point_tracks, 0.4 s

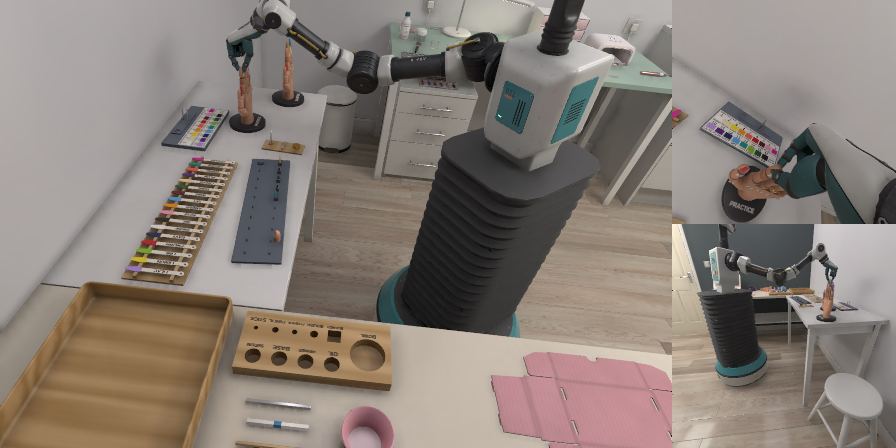R -292 -483 1293, -11 72 69, -98 -20 6, 0, tips 17 38 124, 16 56 125, 7 45 63, -10 43 56, -22 42 51. Base. Camera 1516, 8 -74 -66
0: (238.0, 25.3, 1.210)
1: (243.1, 66.5, 1.292)
2: (236.8, 65.3, 1.293)
3: (0.017, 0.038, 0.124)
4: (0.016, 0.056, 0.125)
5: (0.007, 0.045, 0.063)
6: (-0.010, 0.043, 0.056)
7: (-0.022, 0.042, 0.051)
base: (0.000, 0.000, 0.000)

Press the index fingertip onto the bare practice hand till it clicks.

0: (238.7, 32.7, 1.224)
1: (244.0, 73.1, 1.305)
2: (237.7, 71.9, 1.307)
3: (0.017, 0.059, 0.115)
4: (0.020, 0.035, 0.115)
5: (0.007, 0.044, 0.063)
6: (-0.010, 0.043, 0.055)
